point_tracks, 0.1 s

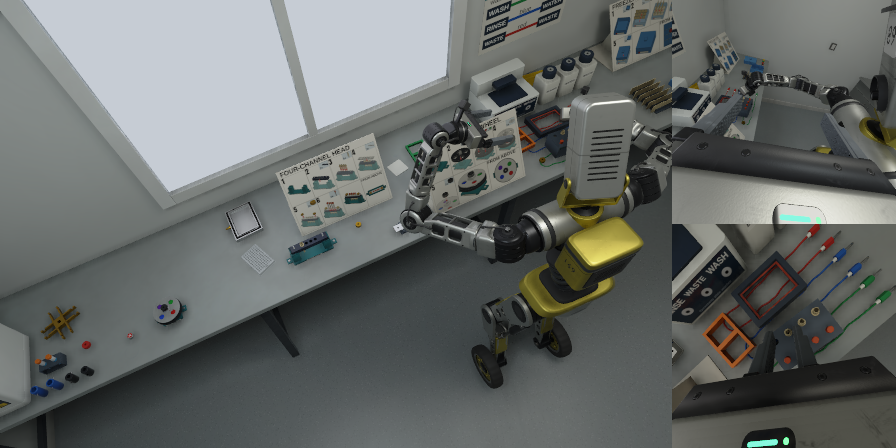R 940 -420 1867, 19 1 98, 98 3 -19, 26. L 485 -295 1387, 95 -20 26, 31 76 -57, 110. Base. Camera 1629, -15 -53 -83
0: (577.1, 111.6, 1.749)
1: (561.5, 119.1, 1.871)
2: (573.6, 119.0, 1.862)
10: (461.6, 130.4, 1.356)
11: (508.0, 138.7, 1.350)
12: (485.7, 111.2, 1.424)
base: (0.000, 0.000, 0.000)

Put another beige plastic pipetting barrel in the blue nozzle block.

0: (574.7, 115.9, 1.770)
1: (560.3, 122.8, 1.892)
2: (572.4, 123.1, 1.882)
10: (461.7, 130.4, 1.356)
11: (508.1, 138.7, 1.350)
12: (485.8, 111.2, 1.424)
